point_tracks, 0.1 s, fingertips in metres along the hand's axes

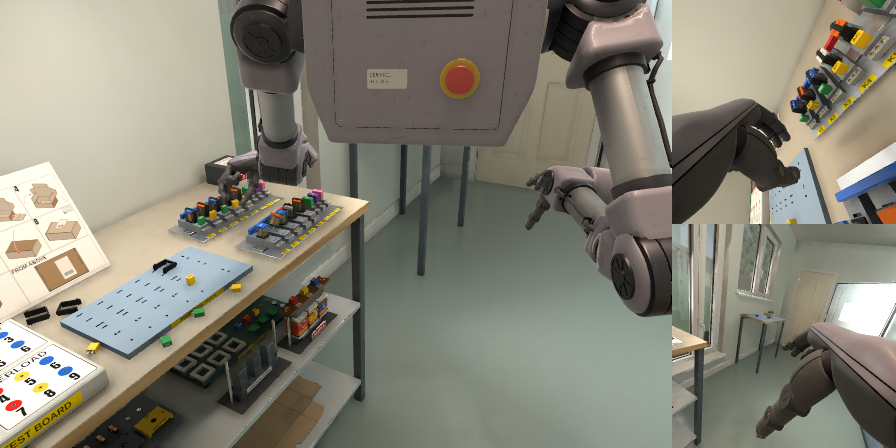R 421 -44 1074, -27 51 82, 32 -75 57, 96, tips 15 -12 123, 26 105 124, 5 106 125, -16 106 122, -40 102 103. L -274 -72 1368, -29 95 -9, 92 25 -31, 39, tips 15 -20 124, 23 -74 125, 5 -73 125, -11 -40 66, -27 -38 60. Base. Camera 655, -3 -90 -44
0: (568.0, 169.0, 0.976)
1: (529.0, 222.9, 1.041)
2: (534.3, 183.3, 1.108)
3 thumb: (0.015, -0.012, 0.123)
4 index: (0.026, 0.105, 0.124)
5 middle: (0.005, 0.106, 0.125)
6 ring: (-0.016, 0.106, 0.122)
7 little: (-0.040, 0.102, 0.103)
10: (248.1, 155.3, 1.379)
11: (243.7, 199.2, 1.359)
12: (225.4, 194.2, 1.377)
13 thumb: (0.015, -0.020, 0.124)
14 index: (0.023, -0.074, 0.125)
15 middle: (0.005, -0.073, 0.125)
16 ring: (-0.011, -0.040, 0.066)
17 little: (-0.027, -0.038, 0.060)
base: (0.000, 0.000, 0.000)

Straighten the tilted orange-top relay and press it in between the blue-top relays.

0: (567.3, 169.3, 0.976)
1: (528.3, 223.2, 1.041)
2: (533.6, 183.6, 1.108)
10: (247.3, 155.2, 1.379)
11: (243.0, 199.2, 1.358)
12: (224.6, 194.1, 1.377)
16 ring: (-0.011, -0.040, 0.067)
base: (0.009, -0.045, -0.046)
